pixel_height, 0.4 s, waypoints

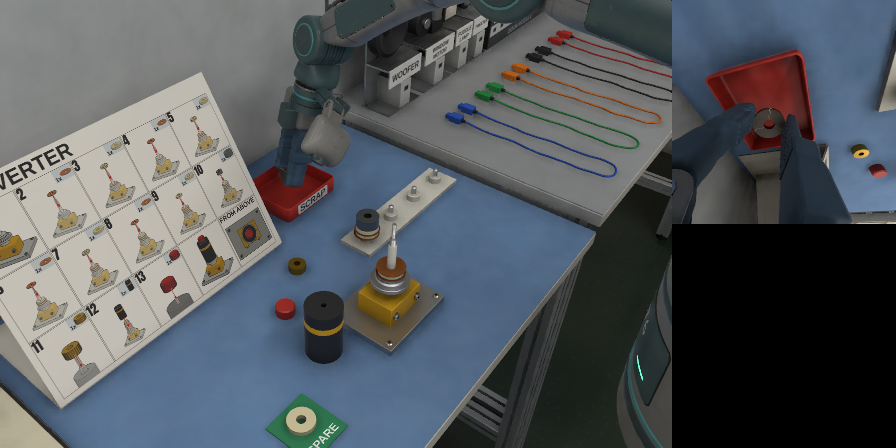R -70 697 971, -22 97 -14, 37 -6 -93, 36. Base. Camera 748, 0 64 77, 100 -1 0

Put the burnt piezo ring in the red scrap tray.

R292192017500500500491 B500500500
